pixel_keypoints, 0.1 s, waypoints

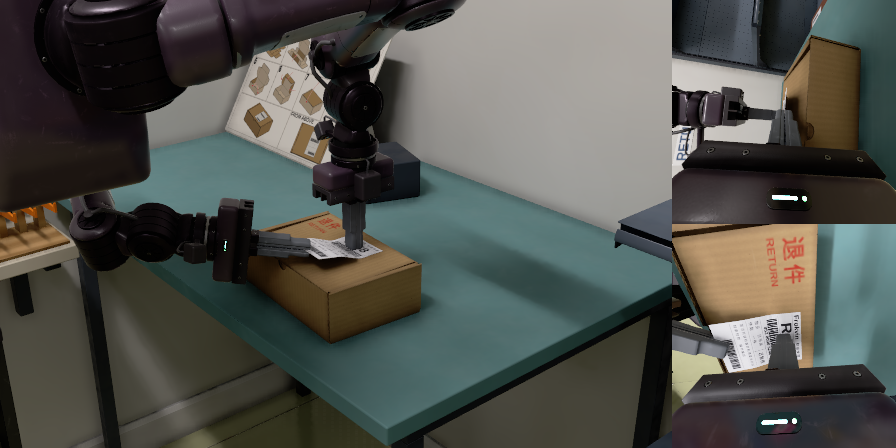R 26 23 1310, 1 92 39, 83 -23 51, 0. L -49 33 1270, 99 10 10, -13 94 30, 0. Base. Camera 635, -2 -92 -40

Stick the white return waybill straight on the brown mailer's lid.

R516410500511528501522523501 L381520500463549502466516498 B500500501
